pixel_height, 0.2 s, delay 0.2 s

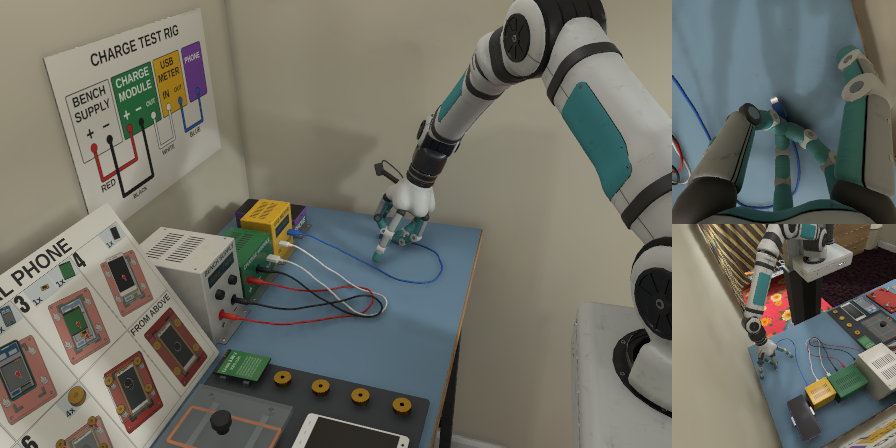R 98 641 1050, -34 94 5, 93 35 -13, 0, tips 0 -5 135, 89 -29 145, 6 4 135, -6 4 137, -89 -29 145. Base. Camera 647, -2 50 87, 100 4 0

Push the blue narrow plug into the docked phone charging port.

R392240002500500500500t500497495i514495492m500504496r501503495l487496492 B500500500
